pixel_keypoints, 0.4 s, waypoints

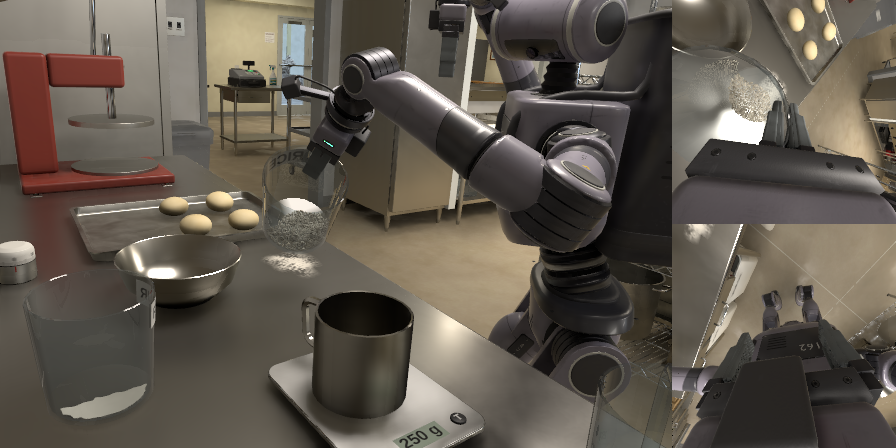R 228 -316 1069, -5 95 31, 22 -29 93, 94. L -34 -94 848, -38 49 78, 36 -70 62, 9. Camera 1281, 5 -95 -31

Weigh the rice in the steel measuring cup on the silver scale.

R616177500 L536354345480396350476413358
